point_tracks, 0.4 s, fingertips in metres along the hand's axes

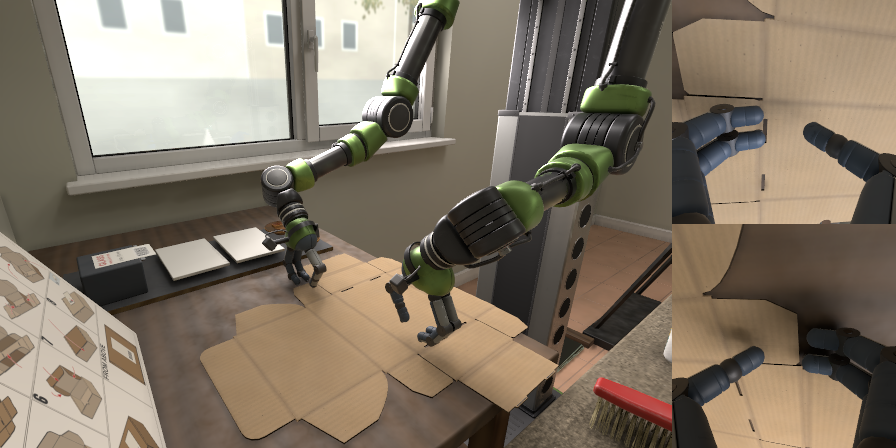R -63 138 817, 13 97 18, -58 -7 81, 33, tips 0 -25 129, 12 28 133, -12 22 130. L 133 179 614, -10 92 37, -59 -36 72, 32, tips 0 25 130, 12 -25 131, -12 -23 130. Base. Camera 410, -2 -94 -34
0: (298.9, 232.4, 0.795)
1: (313.2, 286.5, 0.795)
2: (301.0, 281.6, 0.839)
3 thumb: (0.000, -0.025, 0.129)
4 index: (0.012, 0.028, 0.133)
5 middle: (-0.012, 0.022, 0.130)
10: (427.4, 266.5, 0.570)
11: (402.2, 320.2, 0.633)
12: (425.3, 337.8, 0.595)
13 thumb: (0.000, 0.025, 0.130)
14 index: (0.012, -0.025, 0.131)
15 middle: (-0.012, -0.023, 0.130)
base: (0.000, 0.000, 0.000)

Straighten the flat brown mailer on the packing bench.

0: (298.4, 232.9, 0.794)
1: (313.0, 287.1, 0.795)
2: (300.5, 282.0, 0.838)
3 thumb: (0.000, -0.026, 0.130)
4 index: (0.012, 0.027, 0.132)
5 middle: (-0.012, 0.024, 0.130)
10: (408.5, 261.6, 0.658)
11: (389.6, 313.9, 0.710)
12: (409.7, 327.0, 0.670)
13 thumb: (0.000, 0.025, 0.129)
15 middle: (-0.012, -0.024, 0.131)
